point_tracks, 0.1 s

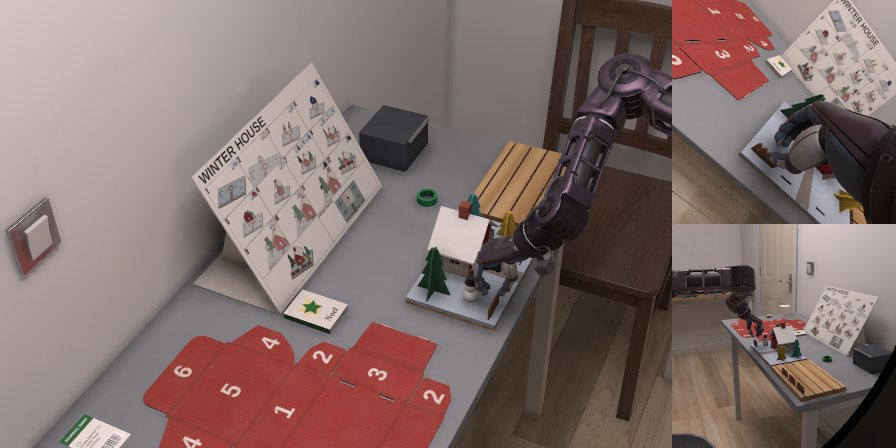R 272 112 1697, 3 77 63, -93 -21 31, 15, tips 12 26 104, 20 53 105, 5 53 105, -8 34 55, -19 33 49. Base. Camera 1242, -5 -78 -63
0: (497.4, 234.7, 1.621)
1: (502.4, 290.3, 1.692)
2: (482.8, 285.7, 1.703)
3: (0.012, 0.026, 0.104)
4: (0.020, 0.053, 0.105)
5: (0.005, 0.053, 0.105)
6: (-0.008, 0.034, 0.055)
7: (-0.019, 0.033, 0.049)
base: (0.000, 0.000, 0.000)

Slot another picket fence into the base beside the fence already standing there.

0: (504.0, 211.5, 1.615)
1: (508.0, 268.2, 1.686)
2: (488.4, 263.5, 1.697)
3: (0.012, 0.025, 0.104)
4: (0.020, 0.052, 0.105)
7: (-0.018, 0.034, 0.049)
